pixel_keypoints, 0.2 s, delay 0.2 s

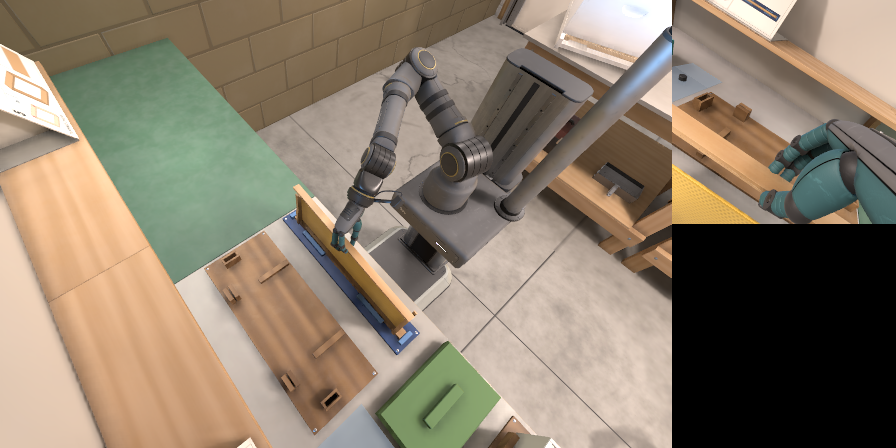R 30 52 773, 6 71 70, -78 47 -42, 14, tips 12 26 105, 20 53 105, 5 53 105. Base. Camera 892, 6 -50 -87

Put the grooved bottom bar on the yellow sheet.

R510475503515526499510531506t502516495i499493498m499491496 B500500500
